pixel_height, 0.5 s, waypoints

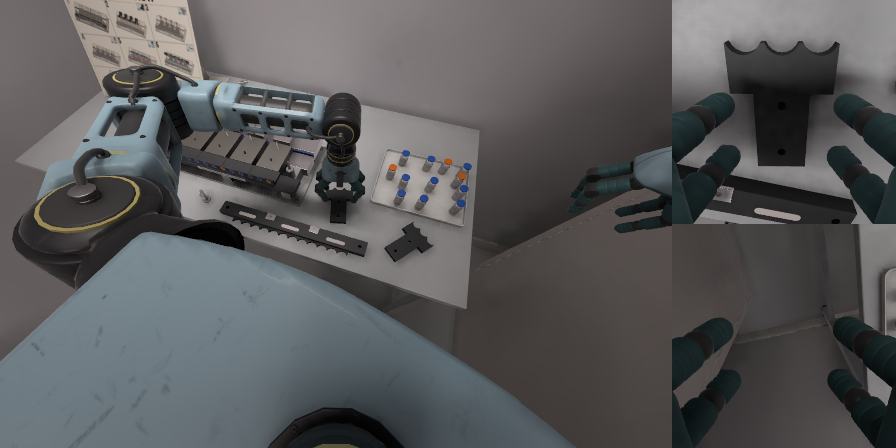R 471 346 199, 0 100 0, -86 0 52, 57, tips 19 -37 131, 19 36 131, -19 36 131, -19 -36 131. L 9 494 333, 0 100 0, 100 0 -5, 57, tips 19 37 131, 19 -36 131, -19 -36 131, -19 36 131. Base. Camera 551, 0 90 44, 100 0 0

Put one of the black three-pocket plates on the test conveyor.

R601208205500500500500t500500500i500500500m500500500r500500500 L338203035501500500501t500501500i500500500m500500500r500500500 B500500500
